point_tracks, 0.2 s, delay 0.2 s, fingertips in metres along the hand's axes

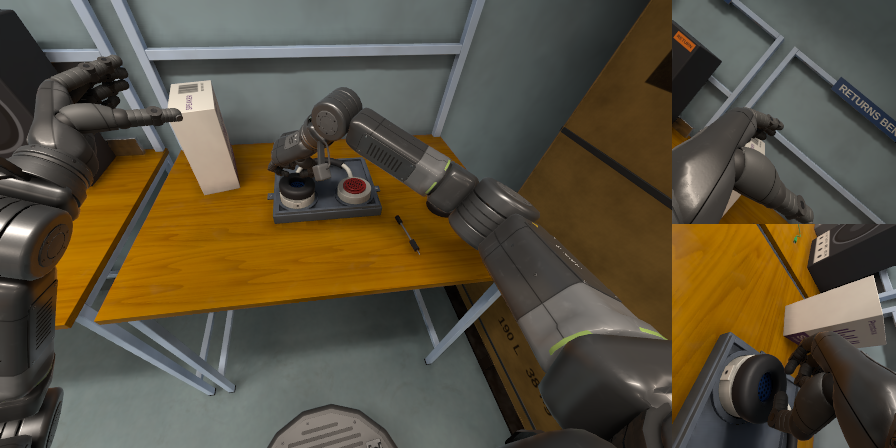R -99 -118 631, 2 33 94, -100 -7 5, 13, tips 17 27 106, 17 66 108, 6 44 74, -10 41 66, -21 39 59. L -256 -176 342, 59 -58 56, 76 63 -15, 96, tips 15 12 123, 21 -106 124, 4 -106 125, -13 -107 122, -28 -104 102. Base. Camera 490, 2 -68 -73
0: (284.2, 144.2, 0.517)
1: (301.0, 175.1, 0.630)
2: (287.7, 174.3, 0.631)
3 thumb: (0.017, 0.027, 0.106)
4 index: (0.017, 0.066, 0.108)
5 middle: (0.006, 0.044, 0.074)
6 ring: (-0.010, 0.041, 0.066)
7 little: (-0.021, 0.039, 0.059)
10: (26.5, 122.3, 0.274)
11: (170.2, 114.2, 0.333)
12: (113.0, 65.6, 0.350)
13 thumb: (0.015, 0.012, 0.123)
14 index: (0.021, -0.106, 0.124)
15 middle: (0.004, -0.106, 0.125)
16 ring: (-0.013, -0.107, 0.122)
17 little: (-0.028, -0.104, 0.102)
base: (0.000, 0.000, 0.000)

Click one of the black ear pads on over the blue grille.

0: (287.4, 152.2, 0.541)
1: (303.0, 180.6, 0.653)
2: (290.1, 179.8, 0.655)
3 thumb: (0.017, 0.026, 0.106)
10: (26.7, 122.3, 0.275)
11: (170.3, 114.2, 0.333)
12: (113.1, 65.6, 0.350)
